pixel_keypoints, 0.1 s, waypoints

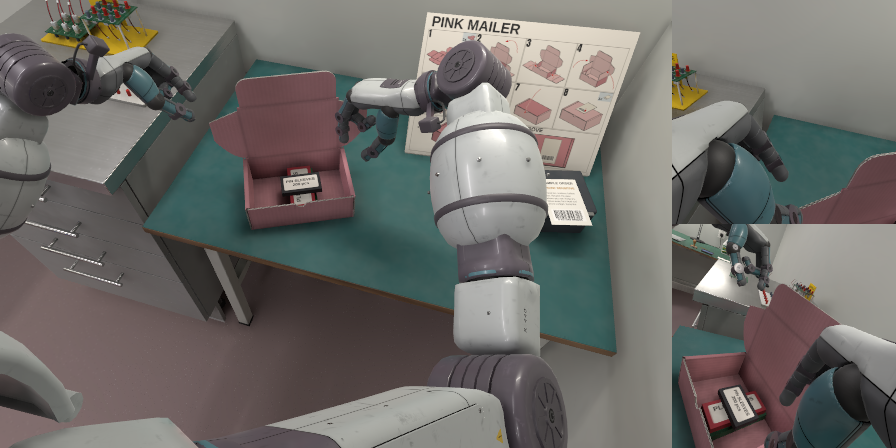R 38 -153 803, -28 54 79, -75 -64 17, 19, tips 22 30 153, 23 83 155, 9 55 92. L -275 -221 783, 62 37 69, 16 81 -57, 17, tips 22 -32 153, 23 -84 155, 9 -54 93. Base. Camera 740, 0 -58 -82

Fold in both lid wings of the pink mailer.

R564289498541376490529357492t500501500i500501500m500500500 L287258500349328502350311498t500500500i500500500m500500500 B500500500
